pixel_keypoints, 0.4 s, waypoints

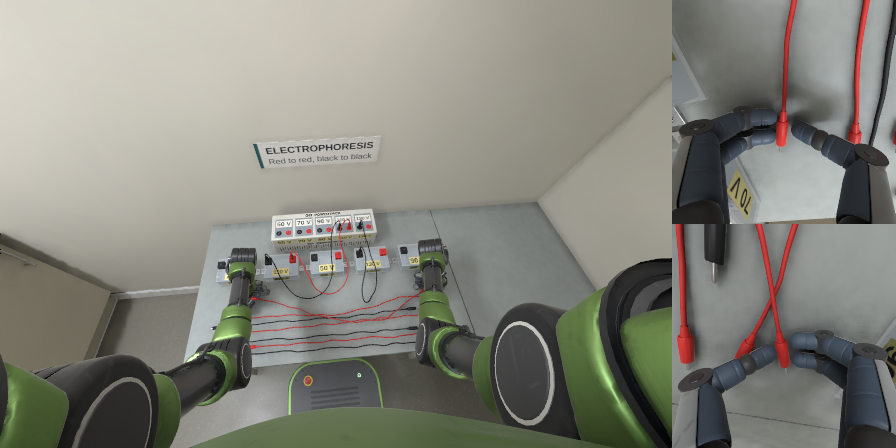R 350 260 996, 0 54 84, -47 -75 48, 14, tips 0 -16 129, 12 15 131, -12 15 131. L -313 292 973, 0 53 85, -19 83 -52, 14, tips 0 16 130, 12 -15 131, -12 -15 131. Base. Camera 1795, 0 -55 -84

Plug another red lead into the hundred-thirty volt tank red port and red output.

R597582505590605503583590508t500495505i500500500m500500500 L410596510418619506421602512t500501500i500501499m500500499 B500500500
